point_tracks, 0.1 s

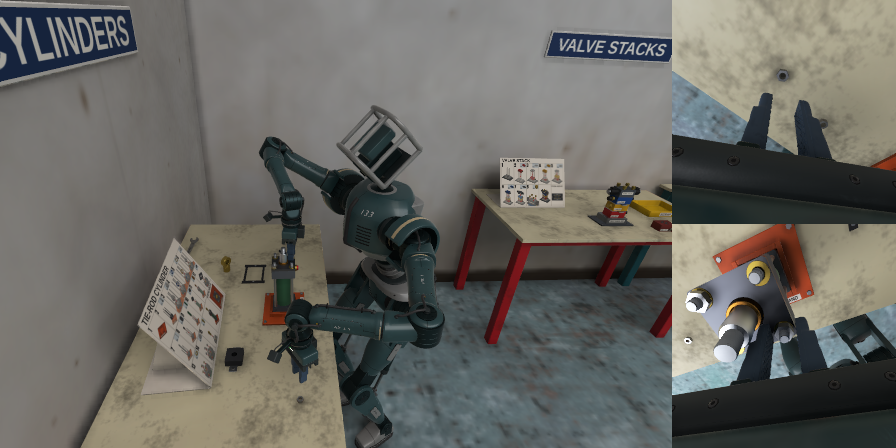R -157 107 1328, -5 87 48, 5 -48 87, 25. L -99 405 1023, -5 87 48, -58 -42 70, 25. Base. Camera 967, 5 -87 -48
0: (290.3, 223.6, 1.270)
1: (289.4, 256.8, 1.308)
2: (291.3, 249.8, 1.348)
10: (298.5, 340.3, 0.965)
11: (294.4, 366.6, 1.039)
12: (302.9, 378.1, 1.007)
base: (0.000, 0.000, 0.000)

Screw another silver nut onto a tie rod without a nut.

0: (289.3, 216.3, 1.262)
1: (288.5, 250.0, 1.300)
2: (290.5, 243.1, 1.340)
10: (298.8, 343.6, 0.970)
11: (292.4, 369.4, 1.044)
12: (305.6, 381.0, 1.013)
